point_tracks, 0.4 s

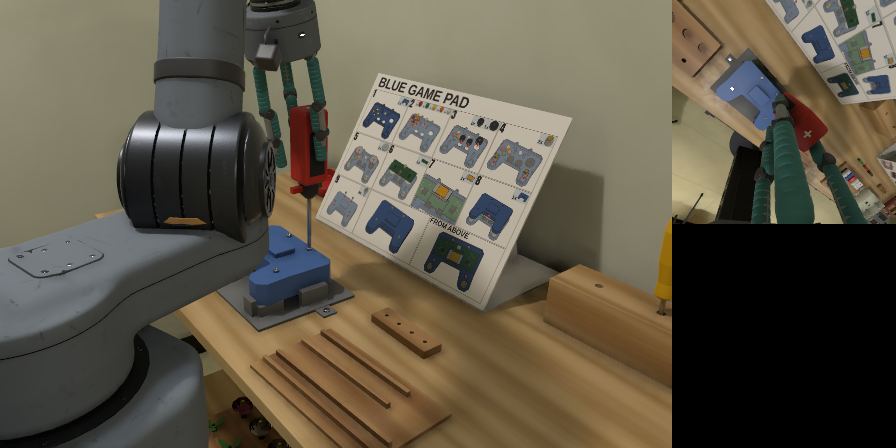R -52 -106 891, 12 85 51, 79 -39 47, 49. Base. Camera 486, 0 -91 -41
0: (284.8, 65.6, 0.830)
1: (278.2, 156.7, 0.875)
2: (318.2, 140.3, 0.907)
base: (0.000, 0.000, 0.000)

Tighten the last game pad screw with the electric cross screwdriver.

0: (286.2, 73.1, 0.836)
1: (290.1, 158.8, 0.888)
2: (307.2, 152.0, 0.903)
